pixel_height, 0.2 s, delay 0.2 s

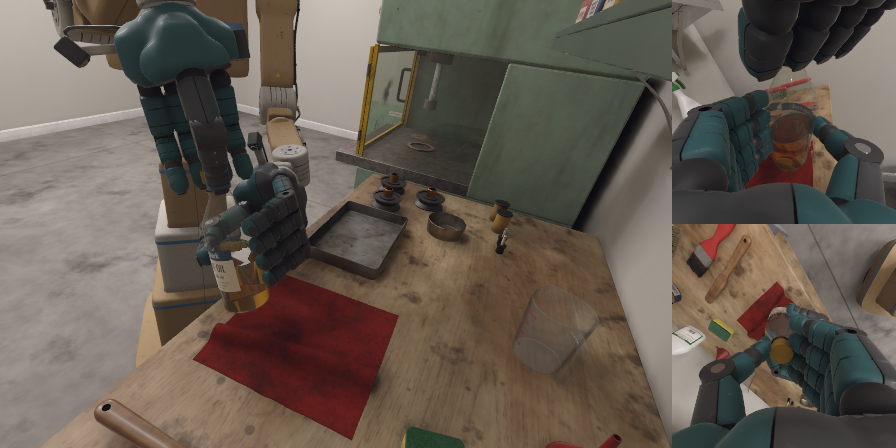R -139 181 421, 25 96 -16, -42 25 87, 22, tips 0 -31 180, 43 17 183, 14 17 183, -14 17 183, -43 17 183. L -98 288 404, -14 9 -99, -95 28 16, 57, tips 0 52 180, 43 -31 183, 14 -31 183, -14 -31 183, -43 -31 183. Camera 421, 5 50 86, 99 -11 0

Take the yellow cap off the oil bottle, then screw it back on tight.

R213172236500500500485t500517495i500493497m500491496r500491497l500493497 L243248133500500500486t500471494i500515495m500512497r500512497l500512497
